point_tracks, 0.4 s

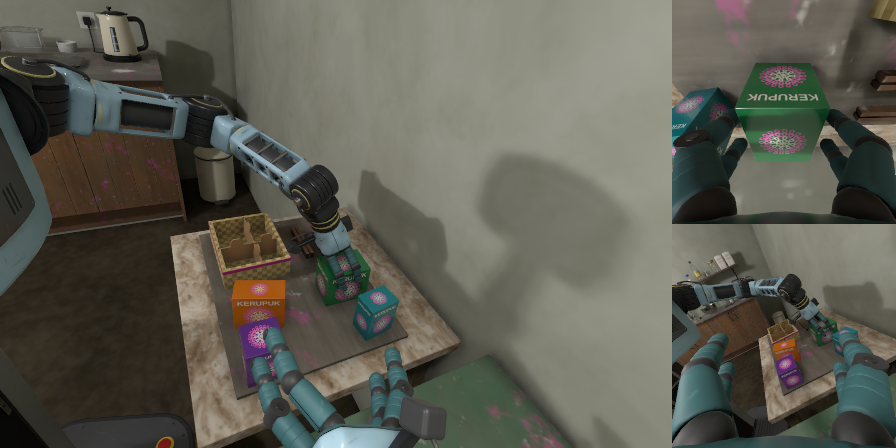R -5 139 336, -24 -44 87, 88 28 38, 112, tips 19 -66 131, 19 66 131, -19 66 131, -19 -66 131. L 11 92 762, 23 71 67, -39 -57 73, 86, tips 19 51 131, 19 -51 131, -19 -50 131, -19 50 131. Base. Camera 1360, 10 -81 -57
0: (369.8, 504.8, 0.232)
1: (265.9, 355.3, 0.311)
2: (385.1, 371.3, 0.361)
3: (0.019, -0.066, 0.131)
4: (0.019, 0.066, 0.131)
5: (-0.019, 0.066, 0.131)
6: (-0.019, -0.066, 0.131)
10: (326.8, 226.9, 0.681)
11: (331.0, 249.6, 0.800)
12: (349.9, 280.8, 0.723)
13: (0.019, 0.051, 0.131)
14: (0.019, -0.051, 0.131)
15: (-0.019, -0.050, 0.131)
16: (-0.019, 0.050, 0.131)
base: (0.000, 0.000, 0.000)

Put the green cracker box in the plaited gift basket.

0: (370.0, 505.1, 0.232)
1: (266.0, 355.6, 0.311)
2: (385.2, 371.5, 0.361)
10: (326.7, 227.3, 0.682)
11: (332.9, 253.1, 0.792)
12: (347.6, 277.4, 0.732)
13: (0.019, 0.039, 0.131)
14: (0.019, -0.039, 0.131)
15: (-0.019, -0.038, 0.131)
16: (-0.019, 0.038, 0.131)
